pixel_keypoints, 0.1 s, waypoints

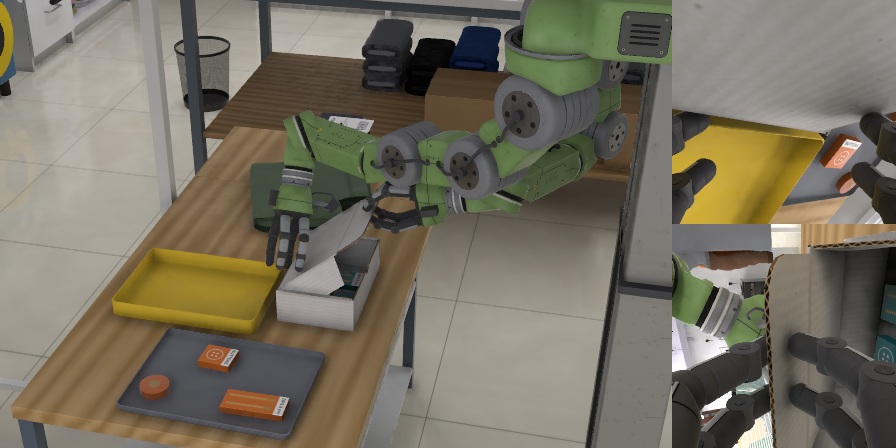R 71 -32 1941, -94 11 33, 25 87 43, 3, tips 18 -9 147, 18 10 147, -18 10 147, -18 -10 147. L -100 73 1956, -15 99 -2, 24 2 -97, 92, tips 18 54 146, 18 -54 147, -18 -53 147, -18 54 147. Base. Camera 1141, -1 -86 -50

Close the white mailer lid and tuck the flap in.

R599478504537471501538483500t500505499i500494498m500495499r500505500 L458465500453558502444554499t500497500i500500500m500500500r500500500 B499500500
